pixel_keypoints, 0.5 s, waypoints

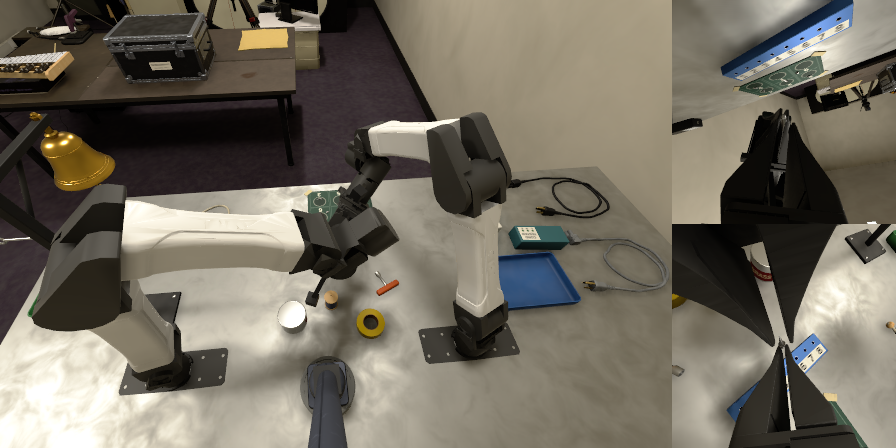R -3 22 658, -55 81 22, -84 -53 -12, 4. L -7 31 635, 6 -33 94, -84 -53 -13, 14. Camera 1437, 0 -60 -80

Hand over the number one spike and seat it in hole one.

R527447500501516499494510501 L491555503489514504502525503
